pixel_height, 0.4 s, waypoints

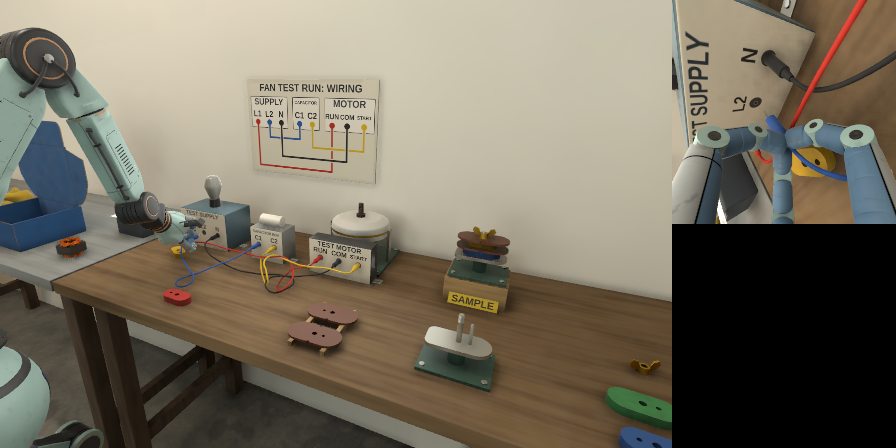R -431 439 1076, 15 62 77, -42 74 -52, 2, tips 0 -6 129, 9 4 133, -10 4 133. Base. Camera 489, 0 34 94, 100 -1 0

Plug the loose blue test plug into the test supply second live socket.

R190238052500500500498t500505497i487494490m513494490 B500500500
